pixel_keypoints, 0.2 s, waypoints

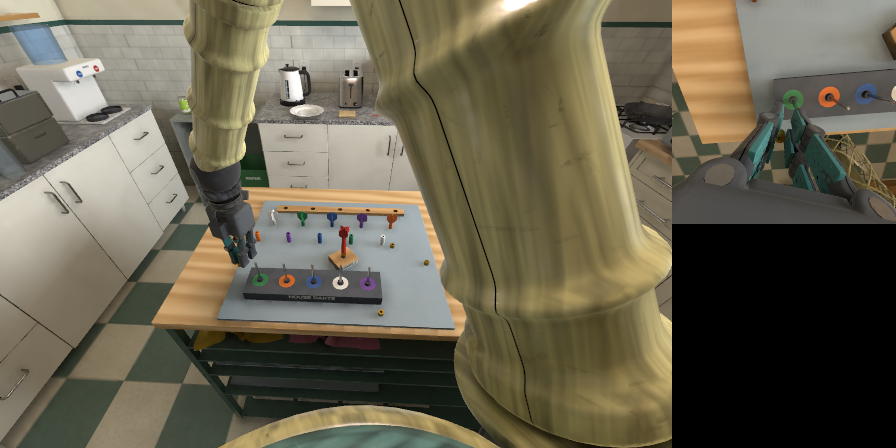R -223 73 659, 0 76 65, 91 26 -31, 13. Base. Head -23 41. Camera 635, 0 -75 -66

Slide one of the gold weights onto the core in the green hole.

R410471514418527511423532513
